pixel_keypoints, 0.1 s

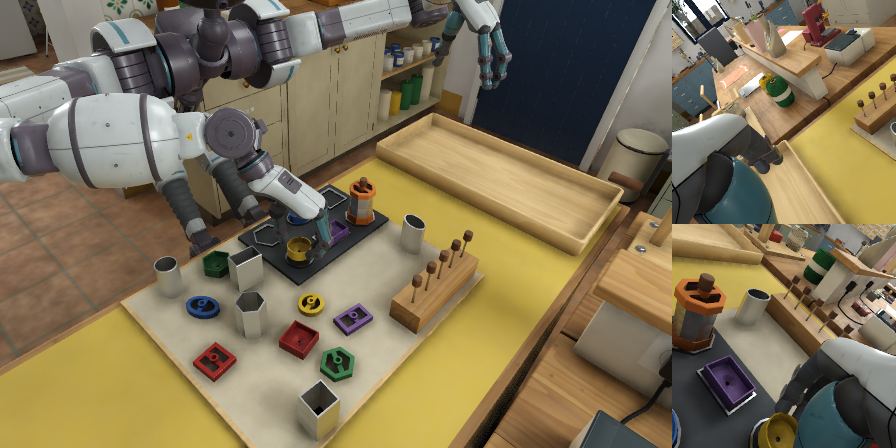R -69 35 864, -5 77 64, 94 25 -24, 40, tips 22 26 153, 30 86 155, 5 86 154. L 275 -334 966, -4 76 64, -62 -52 58, 119, tips 21 14 152, 30 -130 154, 6 -130 154. Camera 651, 4 -76 -64

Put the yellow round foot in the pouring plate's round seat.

R463458506454527504475536508t501514497i500490498m500496499 L639180500
